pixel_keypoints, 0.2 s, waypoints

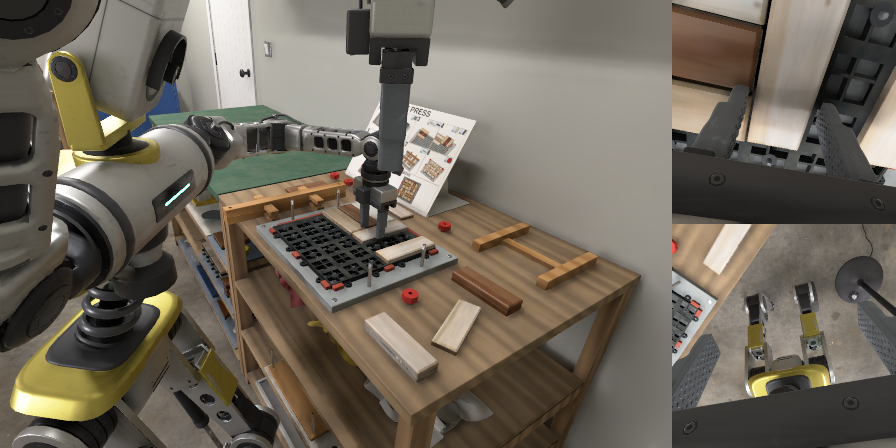R 53 -86 395, -2 89 46, -10 46 -88, 110. L 90 9 978, -2 88 47, 53 41 -75, 55. Base. Camera 1364, 2 -89 -46

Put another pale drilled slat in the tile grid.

R563166500 L538437500545515498525494503 B500500500
